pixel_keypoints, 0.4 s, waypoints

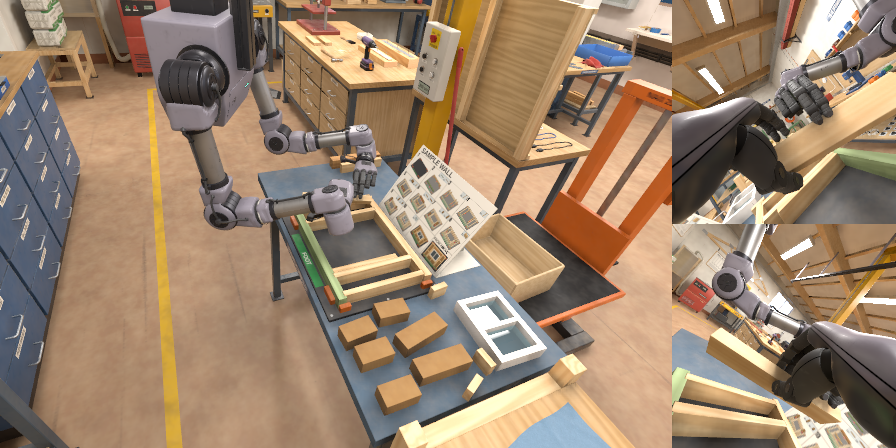R -3 -90 1215, 0 13 99, 5 -99 13, 14, tips 15 33 124, 22 62 125, 5 61 125, -12 43 56, -28 40 51. L 71 -93 1236, -12 99 -10, 1 10 99, 58, tips 15 -10 124, 24 -83 126, 5 -83 126, -11 -40 62, -27 -38 57. Base. Camera 894, 8 -77 -64

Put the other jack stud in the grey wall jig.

R498445500498462501498453499t502521492i499490496m500489495r500500500l500499501 L524400501519456505521449496t500500500i500500500m500501500r500499503l500500502 B500500500
